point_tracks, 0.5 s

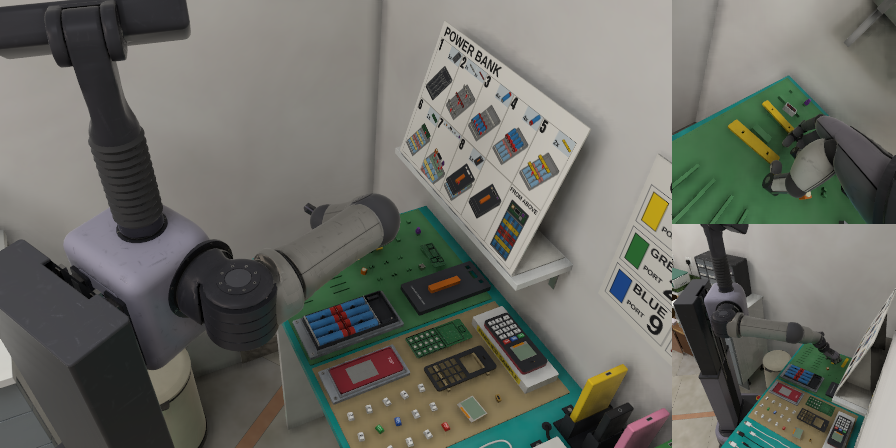R 48 64 1471, -7 62 78, 89 -31 33, 14, tips 14 20 90, 14 56 91, 5 36 62, -8 34 55. Base. Camera 1052, 0 -74 -67
0: (360.5, 218.4, 1.377)
1: (348.9, 252.3, 1.465)
2: (361.4, 247.7, 1.476)
3: (0.014, 0.020, 0.090)
4: (0.014, 0.056, 0.091)
5: (0.005, 0.036, 0.062)
6: (-0.008, 0.034, 0.055)
base: (0.000, 0.000, 0.000)

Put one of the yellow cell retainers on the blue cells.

0: (359.1, 220.5, 1.393)
1: (347.4, 253.8, 1.481)
2: (359.6, 249.4, 1.492)
3: (0.014, 0.021, 0.090)
4: (0.014, 0.057, 0.092)
5: (0.005, 0.036, 0.063)
6: (-0.008, 0.033, 0.056)
